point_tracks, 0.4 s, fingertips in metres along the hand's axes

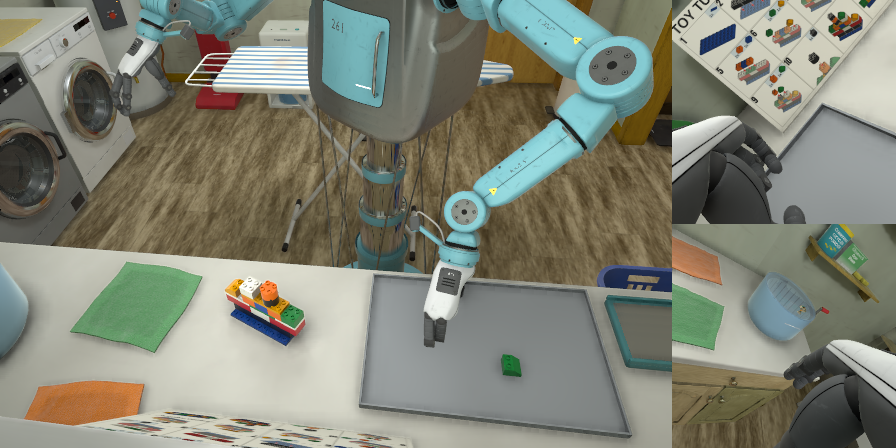R -434 -285 1090, 5 73 68, -73 49 -48, 96, tips 15 -12 123, 21 106 124, 4 106 125. L 174 186 834, 4 73 69, 33 -66 68, 23, tips 16 -20 107, 17 -73 108, 7 -44 74. Base. Camera 794, -5 -73 -68
0: (129.9, 48.9, 1.009)
1: (170.0, 91.0, 1.118)
2: (123.9, 109.3, 1.062)
3 thumb: (0.015, -0.012, 0.123)
4 index: (0.021, 0.106, 0.124)
5 middle: (0.004, 0.106, 0.125)
10: (440.9, 285.0, 0.752)
11: (435.6, 318.4, 0.849)
12: (431.0, 338.2, 0.820)
13 thumb: (0.016, -0.020, 0.107)
14 index: (0.017, -0.073, 0.108)
15 middle: (0.007, -0.044, 0.074)
base: (0.000, 0.000, 0.000)

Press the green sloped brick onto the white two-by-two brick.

0: (129.9, 49.0, 1.009)
1: (170.0, 91.1, 1.118)
2: (123.9, 109.3, 1.062)
10: (500.7, 304.5, 0.748)
11: (487.7, 335.9, 0.845)
12: (487.4, 356.9, 0.815)
13 thumb: (0.017, -0.019, 0.107)
